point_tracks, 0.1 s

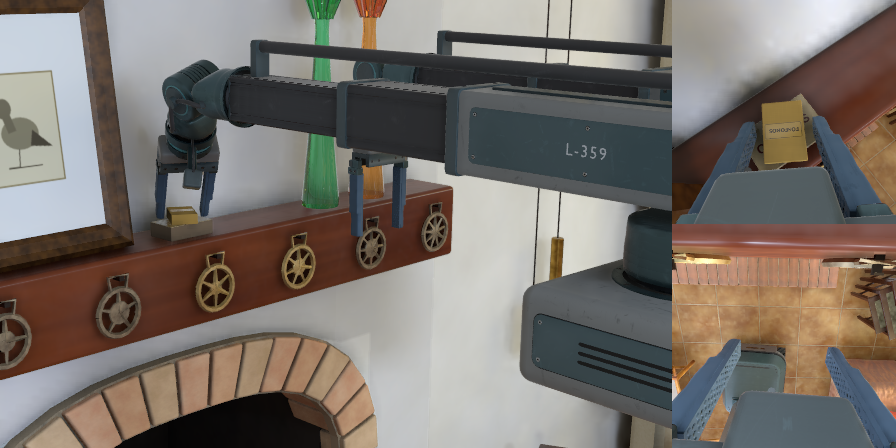R 66 0 1782, -1 97 22, 73 -14 66, 80. L -226 -23 1650, -17 64 75, 96 -5 27, 53. Camera 1601, 1 -97 -22
0: (378.0, 148.6, 1.755)
1: (353.8, 227.8, 1.749)
2: (398.4, 218.8, 1.815)
10: (187.4, 151.2, 1.560)
11: (206.0, 206.1, 1.659)
12: (156.5, 208.6, 1.640)

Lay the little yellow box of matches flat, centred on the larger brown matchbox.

0: (378.2, 148.5, 1.755)
1: (353.9, 227.8, 1.748)
2: (398.5, 218.7, 1.815)
10: (192.9, 150.2, 1.530)
11: (220.0, 199.1, 1.640)
12: (151.3, 202.9, 1.613)
